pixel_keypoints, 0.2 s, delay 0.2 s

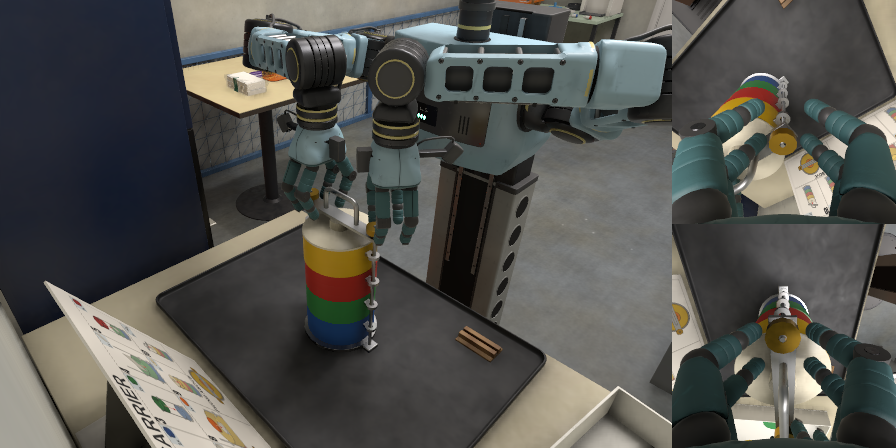R -27 -36 764, 0 84 55, 73 -38 57, 37, tips 19 -27 131, 19 27 131, -19 27 131, -19 -27 131. L 77 3 682, 0 84 55, 9 54 -83, 34, tips 19 25 131, 19 -25 131, -19 -24 131, -19 24 131. Base. Camera 629, 0 -84 -55

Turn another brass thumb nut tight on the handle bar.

R484382515471494511499473514t500500500i500500500m500501500r500500500 L557386502554514504548487499t500500500i500500500m500500500r500500500 B500500500
